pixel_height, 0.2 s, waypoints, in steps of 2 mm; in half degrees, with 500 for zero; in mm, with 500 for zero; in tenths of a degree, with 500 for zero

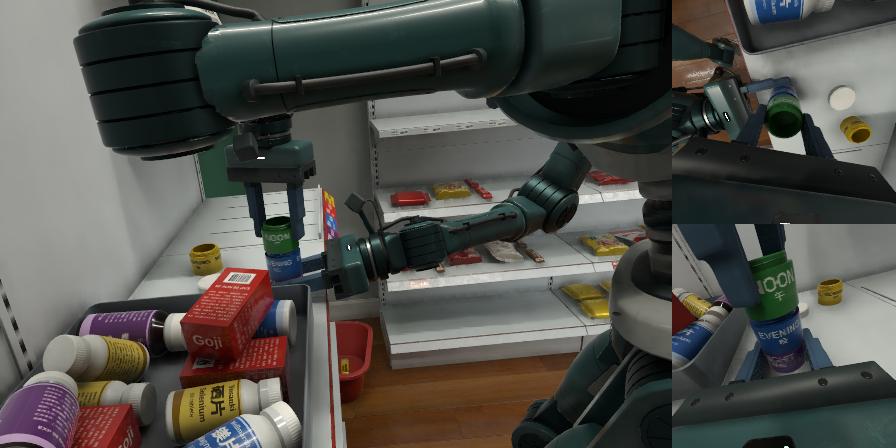R -104 304 613, -98 17 -4, -4 0 100, 48. L -99 224 614, 0 100 0, -93 0 38, 48. Base. Camera 1202, -3 34 94, 100 8 0

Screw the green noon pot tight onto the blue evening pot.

R281280449500500500490 L278230488500500500493 B500500500
